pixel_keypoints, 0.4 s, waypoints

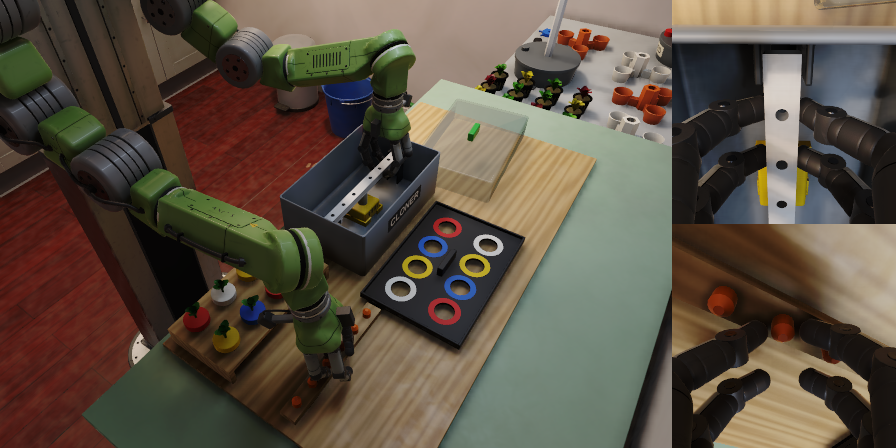R 2 221 816, 24 70 68, 9 -71 70, 19, tips 18 -17 147, 18 18 147, -18 18 146, -18 -18 146. L 106 -127 1092, 3 71 71, 80 40 -44, 13, tips 18 13 145, 18 -16 145, -18 -16 146, -18 14 146. Base. Camera 774, -3 -71 -71

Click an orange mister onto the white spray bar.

R480638501499712506501690496t500506500i500494500m500494500r500506500 L549341500551413502543409497t501471483i501542472m501543472r500458471 B500500500
